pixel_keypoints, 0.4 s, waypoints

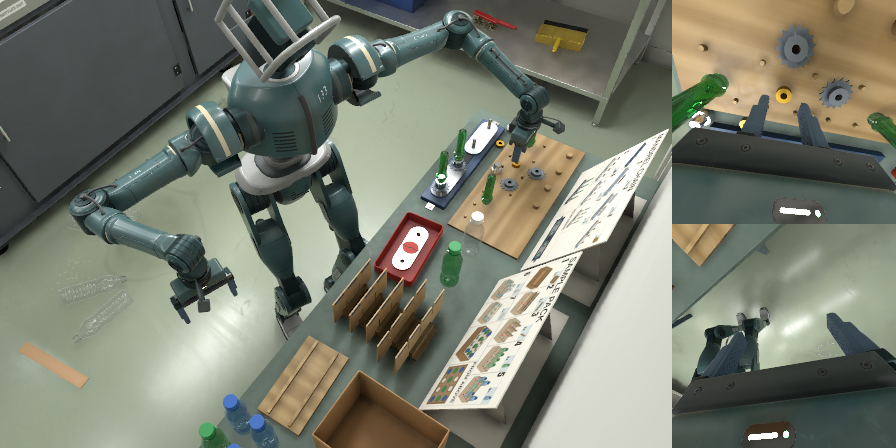R -288 183 1323, 6 60 80, -83 48 -29, 110. L 547 -211 1724, 6 59 80, -58 67 -45, 40. Base. Camera 1350, -6 -60 -80

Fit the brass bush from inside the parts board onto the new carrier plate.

R361577500 L686365520674416519683397518
